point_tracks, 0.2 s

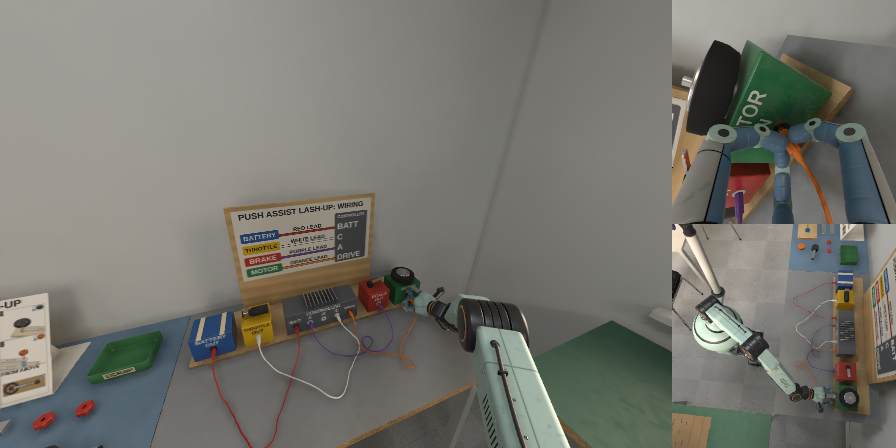R 323 324 995, -30 3 95, 13 99 1, 5, tips 0 -5 124, 12 6 132, -13 5 133. Base. Head -19 23. Camera 739, 0 -92 -39
0: (426.4, 304.5, 0.880)
1: (407.3, 293.0, 0.994)
2: (408.1, 298.7, 0.995)
3: (0.000, -0.005, 0.124)
4: (0.012, 0.006, 0.132)
5: (-0.013, 0.005, 0.133)
base: (0.000, 0.000, 0.000)
head: (-0.337, 0.404)

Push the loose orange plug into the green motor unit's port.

0: (426.3, 304.7, 0.881)
1: (407.2, 292.5, 0.995)
2: (408.1, 299.2, 0.996)
3: (0.000, -0.008, 0.125)
4: (0.014, 0.008, 0.132)
5: (-0.016, 0.006, 0.133)
head: (-0.339, 0.402)
